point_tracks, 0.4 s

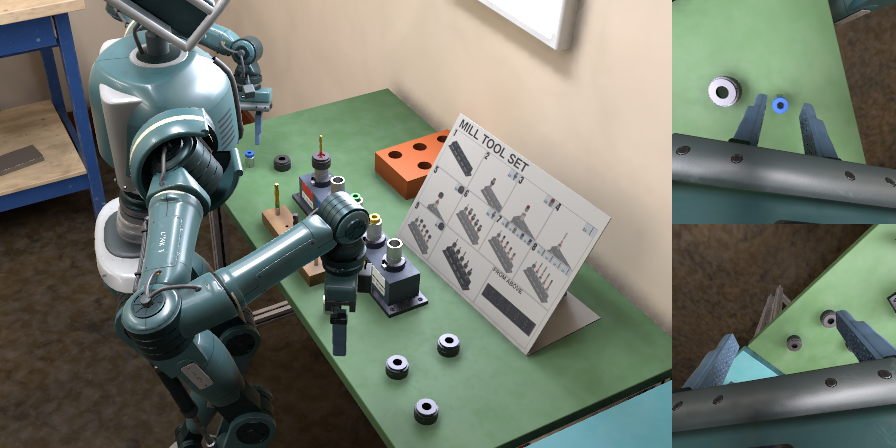R 10 156 1406, 0 79 61, 8 -61 79, 110. L -210 -203 2083, -3 93 36, -100 -6 8, 38. Base. Camera 2014, 0 -79 -61
0: (341.9, 263.3, 1.333)
1: (338.3, 349.9, 1.355)
2: (344.2, 293.4, 1.458)
10: (246.3, 87.7, 2.040)
11: (234.6, 137.0, 2.085)
12: (258.7, 138.3, 2.081)
base: (0.000, 0.000, 0.000)

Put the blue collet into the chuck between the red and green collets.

0: (342.1, 263.2, 1.333)
1: (338.6, 349.7, 1.355)
2: (344.5, 293.3, 1.458)
10: (247.7, 92.7, 2.052)
11: (236.0, 141.6, 2.097)
12: (259.9, 142.9, 2.093)
